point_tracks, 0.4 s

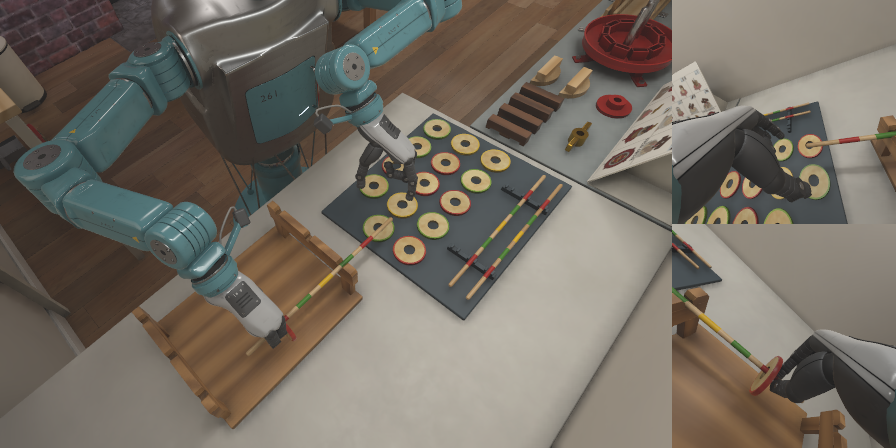R -103 171 663, 7 55 83, 71 56 -43, 0, tips 16 37 124, 16 56 125, 6 44 67. L 91 -66 758, -7 72 69, -95 -26 18, 52, tips 15 -1 125, 15 -93 126, 6 -44 74. Base. Camera 742, -7 -56 -83
0: (253.1, 299.7, 0.563)
1: (266.7, 325.1, 0.667)
2: (274.7, 333.4, 0.659)
3: (0.016, 0.037, 0.124)
4: (0.016, 0.056, 0.125)
5: (0.006, 0.044, 0.067)
10: (395.6, 130.0, 0.675)
11: (365.8, 182.5, 0.764)
12: (403.8, 192.0, 0.752)
13: (0.015, -0.001, 0.125)
14: (0.015, -0.093, 0.126)
15: (0.006, -0.044, 0.074)
base: (0.000, 0.000, 0.000)

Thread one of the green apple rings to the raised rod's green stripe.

0: (211.7, 336.0, 0.539)
1: (232.3, 357.1, 0.642)
2: (240.1, 366.1, 0.634)
3: (0.016, 0.042, 0.123)
4: (0.017, 0.051, 0.124)
10: (381.4, 170.2, 0.721)
11: (361.5, 209.8, 0.824)
12: (397.8, 213.4, 0.814)
